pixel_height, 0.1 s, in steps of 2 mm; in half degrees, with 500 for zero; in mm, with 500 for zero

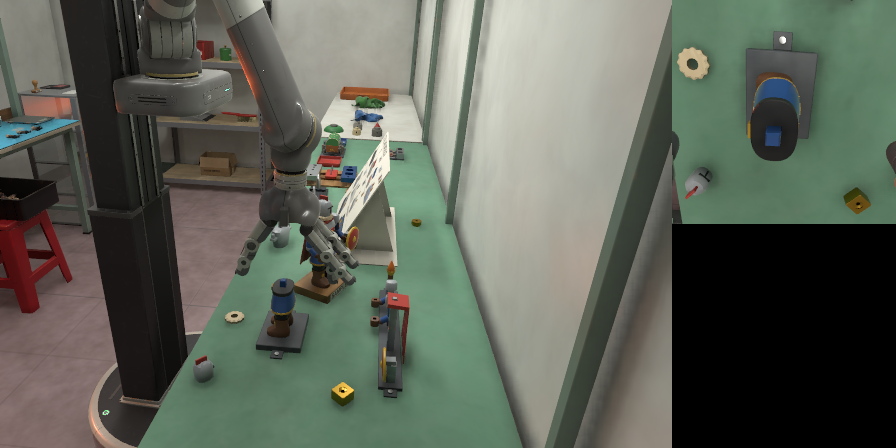R -79 472 831, -3 100 -1, 100 3 -8, 152, tips 0 -91 176, 30 125 157, 0 89 178, -30 122 159. Camera 1425, 1 41 91, 100 -3 0

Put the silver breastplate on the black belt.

R287262483500500500484t500511499i500500500m500489500r500503497
